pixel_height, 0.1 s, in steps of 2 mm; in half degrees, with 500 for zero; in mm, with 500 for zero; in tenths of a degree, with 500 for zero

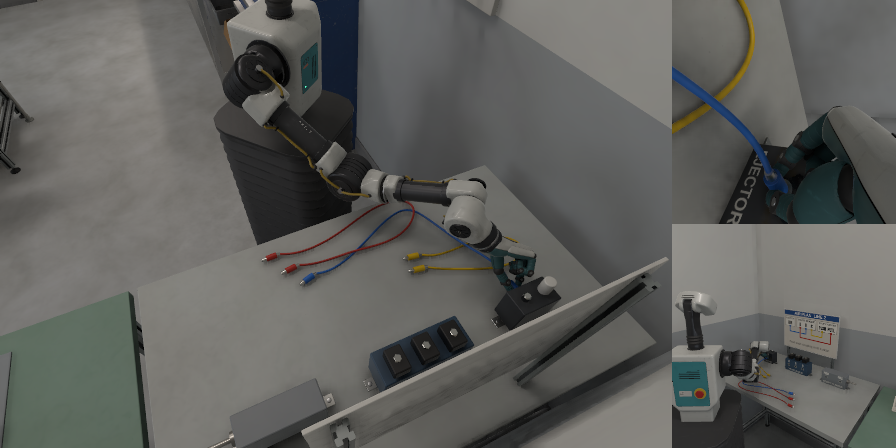R 389 786 411, 22 75 -62, 94 1 34, 2, tips 14 34 124, 18 57 125, 7 45 63, -10 43 56, -22 42 51. Base. Camera 1700, -2 80 61, 100 3 0

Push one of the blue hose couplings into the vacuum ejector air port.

R514284458499500500498t503525490i502477489m500500500r500500500l501499501 B500500500
